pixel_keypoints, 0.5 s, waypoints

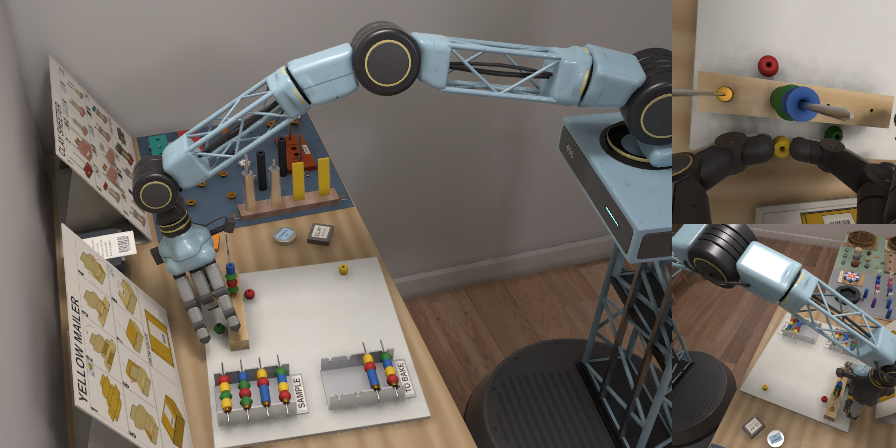R -243 144 1693, 29 78 56, 24 50 -83, 12, tips 0 -21 157, 30 110 168, 0 15 159, -30 110 169. Camera 1228, 0 -77 -63

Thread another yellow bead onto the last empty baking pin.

R352473467373548461370557466t500504499i500487507m500496498r500497502
